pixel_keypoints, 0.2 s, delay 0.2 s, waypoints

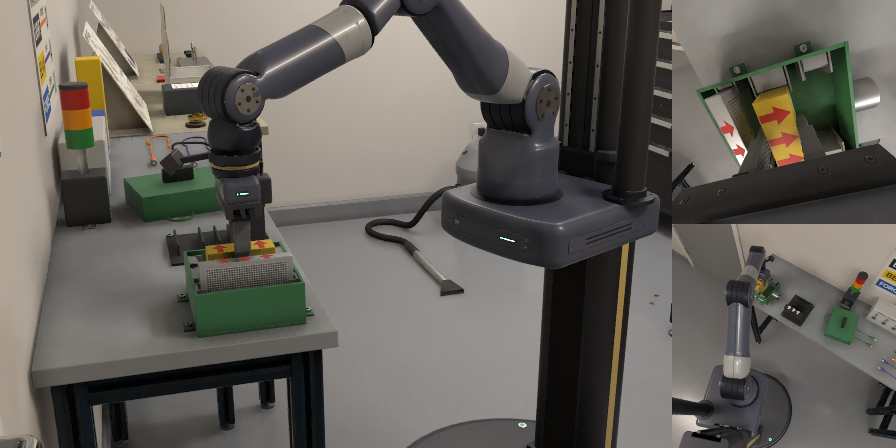R -130 45 1185, 2 95 32, -25 -30 92, 34. Base. Camera 493, -2 -95 -32

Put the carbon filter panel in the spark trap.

R400423500409561497401537504 B501500500
